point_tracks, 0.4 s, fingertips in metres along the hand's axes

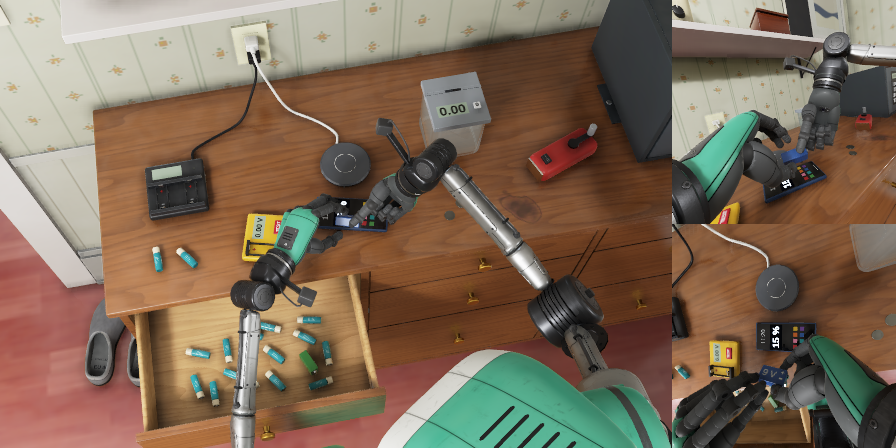R 41 -9 1544, -70 66 28, 19 -20 96, 12, tips 16 26 125, 15 64 125, 7 44 66, -10 42 59, -21 41 53. L 4 -1 1521, 65 -12 75, -8 97 22, 31, tips 14 -24 125, 23 -70 126, 6 -70 126, -10 -40 66, -21 -39 60. Camera 2327, -2 -44 -90
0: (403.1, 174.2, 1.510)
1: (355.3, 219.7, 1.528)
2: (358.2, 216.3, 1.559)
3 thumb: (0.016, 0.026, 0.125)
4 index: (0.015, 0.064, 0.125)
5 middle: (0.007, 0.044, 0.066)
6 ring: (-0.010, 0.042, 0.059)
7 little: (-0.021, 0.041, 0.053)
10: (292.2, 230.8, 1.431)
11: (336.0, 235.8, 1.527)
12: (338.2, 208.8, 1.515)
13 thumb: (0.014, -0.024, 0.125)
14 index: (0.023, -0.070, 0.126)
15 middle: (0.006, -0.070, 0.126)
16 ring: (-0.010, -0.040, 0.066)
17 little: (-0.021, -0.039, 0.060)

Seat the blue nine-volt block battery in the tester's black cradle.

0: (403.1, 174.1, 1.511)
1: (355.8, 218.9, 1.534)
2: (357.7, 216.9, 1.553)
3 thumb: (0.017, 0.033, 0.123)
4 index: (0.016, 0.057, 0.124)
5 middle: (0.006, 0.044, 0.066)
6 ring: (-0.010, 0.041, 0.059)
10: (299.7, 230.3, 1.446)
11: (342.7, 234.7, 1.542)
12: (344.7, 207.7, 1.530)
13 thumb: (0.015, -0.024, 0.125)
14 index: (0.024, -0.070, 0.126)
17 little: (-0.021, -0.039, 0.059)
